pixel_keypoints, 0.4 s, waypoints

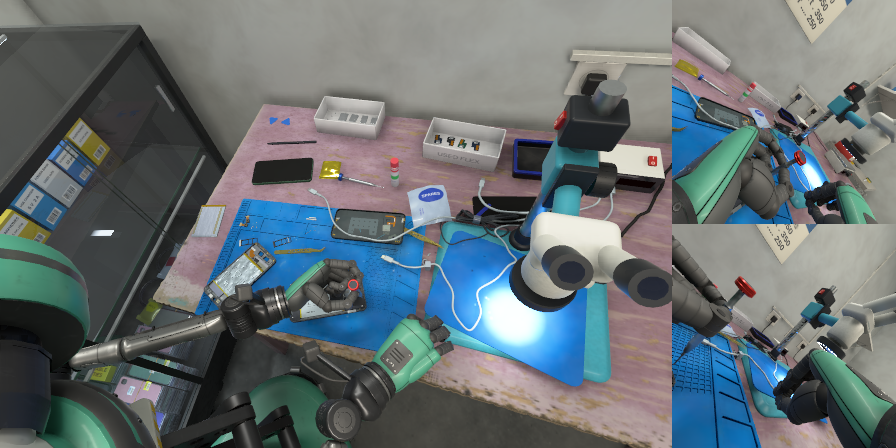R 159 183 624, 61 6 79, 46 -84 -29, 0, tips 13 40 123, 21 48 125, 4 50 125, -12 51 122, -28 53 109. L 48 119 633, 95 26 -18, -32 83 -46, 0, tips 17 -38 106, 19 -54 107, 7 -45 63, -10 -43 56, -22 -41 51. Camera 694, -15 -52 -84

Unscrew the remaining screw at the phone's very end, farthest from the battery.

R557675501585662502593646500t502503500i500503500m500500500r500500500l500501500 L471548515521608495527595492t503485491i503515489m500500500r500500500l501500501
